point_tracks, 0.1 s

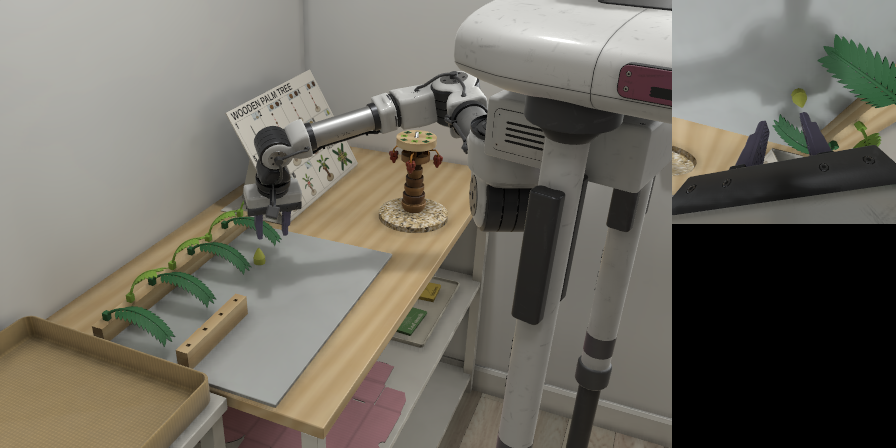R -136 14 1465, -8 71 70, -96 14 -25, 44. Base. Camera 774, -1 -89 -46
0: (271.9, 187.4, 1.381)
1: (285.9, 227.4, 1.473)
2: (256.4, 231.8, 1.457)
base: (0.000, 0.000, 0.000)

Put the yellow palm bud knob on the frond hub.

0: (264.0, 195.0, 1.375)
1: (276.3, 235.0, 1.468)
2: (247.4, 240.9, 1.445)
